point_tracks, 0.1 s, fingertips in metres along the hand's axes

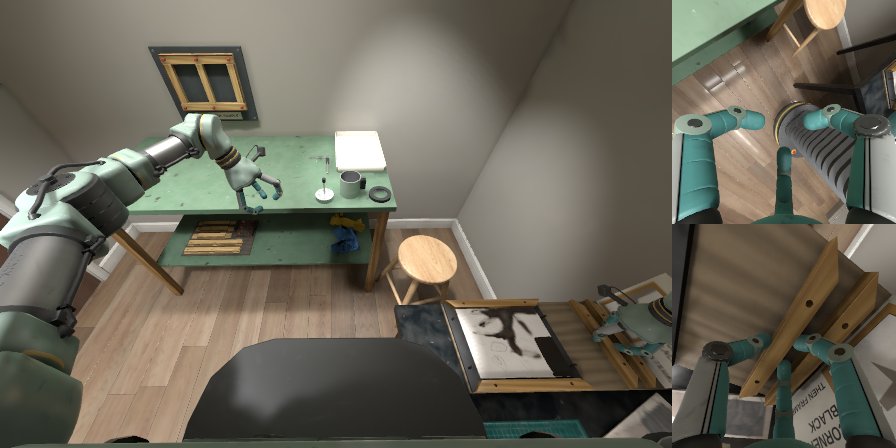R 724 301 630, 0 68 74, 100 -2 1, 30, tips 0 -25 147, 17 11 147, -21 12 147. L -202 -65 703, 42 61 67, 91 -29 -31, 46, tips 0 31 133, 27 -16 133, -27 -15 133. Base. Head 0 47. Camera 1449, 0 -68 -74
0: (650.9, 319.2, 0.541)
1: (597.5, 336.4, 0.630)
2: (616.2, 336.1, 0.630)
3 thumb: (0.000, -0.025, 0.147)
4 index: (0.017, 0.011, 0.147)
5 middle: (-0.021, 0.012, 0.147)
10: (239.3, 170.5, 0.623)
11: (276.4, 197.7, 0.693)
12: (258.2, 204.7, 0.714)
13 thumb: (0.000, 0.031, 0.133)
14 index: (0.027, -0.016, 0.133)
15 middle: (-0.027, -0.015, 0.133)
base: (0.000, 0.000, 0.000)
head: (-0.008, 0.824)

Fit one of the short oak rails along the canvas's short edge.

0: (650.8, 319.2, 0.541)
1: (599.7, 336.4, 0.630)
2: (613.9, 336.1, 0.630)
3 thumb: (0.000, -0.018, 0.145)
4 index: (0.012, 0.007, 0.144)
5 middle: (-0.014, 0.008, 0.144)
10: (239.2, 170.5, 0.623)
11: (276.4, 197.7, 0.693)
12: (258.2, 204.7, 0.714)
15 middle: (-0.026, -0.015, 0.133)
head: (-0.010, 0.824)
